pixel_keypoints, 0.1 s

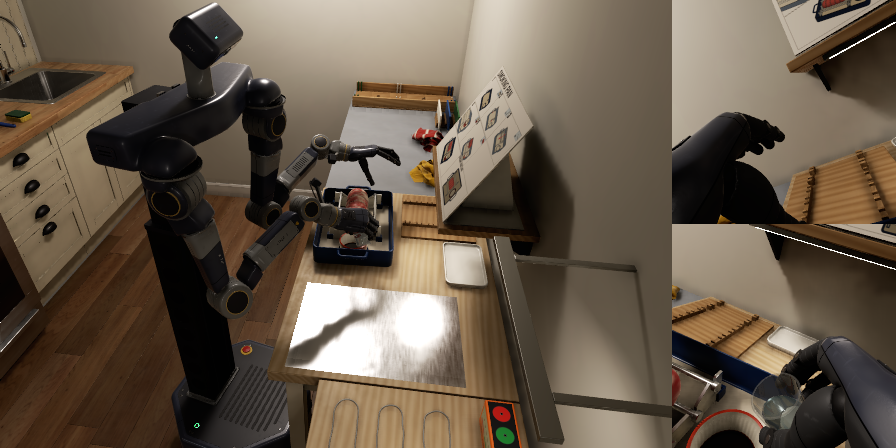R 77 16 1430, 25 47 85, 96 -22 -16, 41, tips 15 15 124, 20 70 125, 4 72 125, -13 69 122, -28 68 109. L 166 -177 1623, 66 70 29, -75 58 30, 96, tips 15 9 124, 21 -103 125, 4 -104 125, -12 -104 122, -27 -102 104. Base. Camera 961, 1 -82 -57

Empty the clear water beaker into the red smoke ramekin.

R513471507517510499531503501t500512498i501495498m500496499r500498499l500500500 L525383500t500499500i500501500m500500499r500500500l500499499 B500500500
